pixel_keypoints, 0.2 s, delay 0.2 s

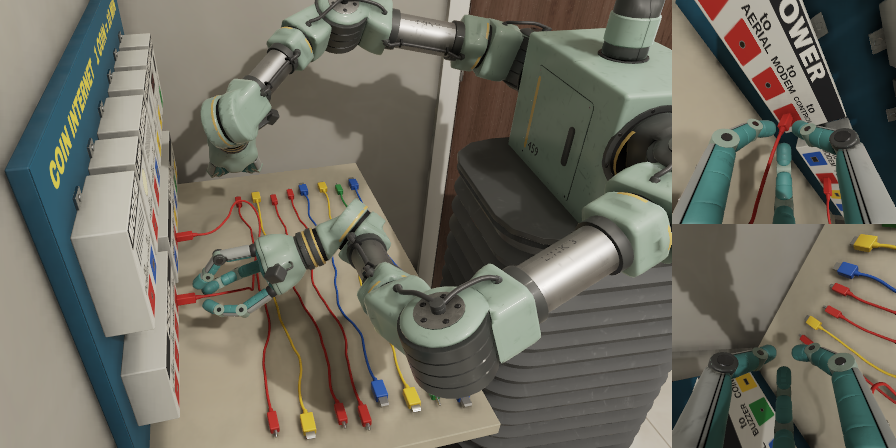R -203 -121 1079, -16 18 97, 16 98 -15, 21, tips 0 -19 147, 16 9 146, -16 9 146. L -190 100 812, -92 38 0, -31 -73 -61, 23, tips 0 19 147, 17 -10 146, -17 -10 146. Base. Camera 1504, 0 -81 -58

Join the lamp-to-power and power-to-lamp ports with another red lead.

R396369493396382494400415493t500500500i500500500m500500500 L462520481386567495404595498t500500500i500500500m500500500 B500500500
